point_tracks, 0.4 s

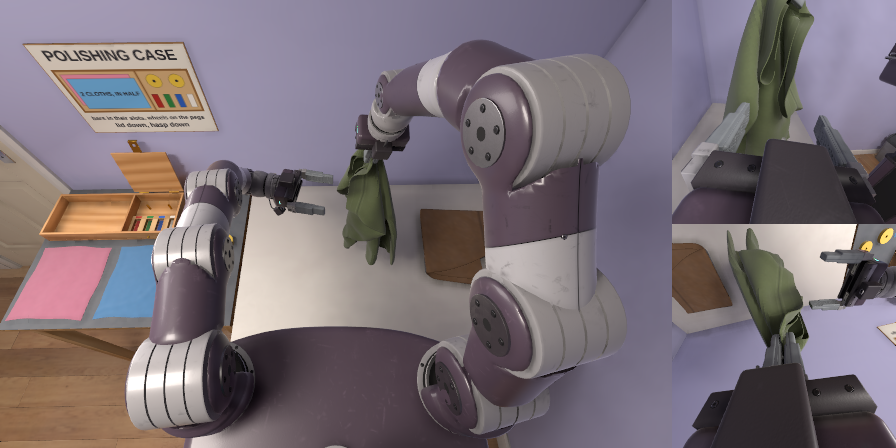R 78 -151 703, -9 22 97, -100 -2 -9, 8. L -30 -78 836, 98 16 -11, -20 83 -52, 94. Base. Head 0 58. Camera 1851, 0 -53 -85
0: (383.5, 126.3, 0.586)
1: (376.5, 154.5, 0.704)
2: (364.1, 154.0, 0.701)
10: (279.5, 186.3, 0.849)
11: (318.8, 210.9, 0.806)
12: (328.2, 176.8, 0.866)
base: (0.000, 0.000, 0.000)
head: (0.002, 1.011)

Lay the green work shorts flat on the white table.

0: (383.4, 126.2, 0.585)
1: (376.5, 154.3, 0.703)
2: (364.1, 153.8, 0.701)
10: (289.1, 190.0, 0.849)
11: (329.9, 210.6, 0.813)
12: (336.6, 184.1, 0.859)
